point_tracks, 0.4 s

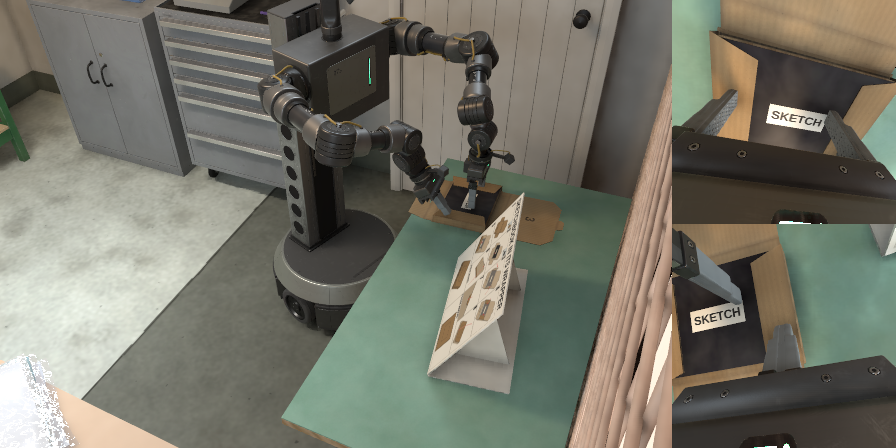R 331 -41 1970, 58 75 32, -41 61 -68, 0. L 435 -94 2024, 5 78 62, -41 58 -70, 110. Base. Camera 2062, -6 -76 -65
0: (424.0, 178.5, 1.931)
1: (446.3, 207.4, 1.977)
2: (444.3, 211.4, 1.963)
10: (479.1, 159.6, 1.950)
11: (470.4, 204.3, 1.979)
12: (481.1, 181.1, 2.070)
base: (0.000, 0.000, 0.000)

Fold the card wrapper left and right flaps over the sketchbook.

0: (426.0, 176.8, 1.944)
1: (447.8, 205.5, 1.991)
2: (445.9, 209.5, 1.977)
10: (477.4, 164.6, 1.938)
11: (468.4, 209.5, 1.965)
12: (479.3, 186.4, 2.057)
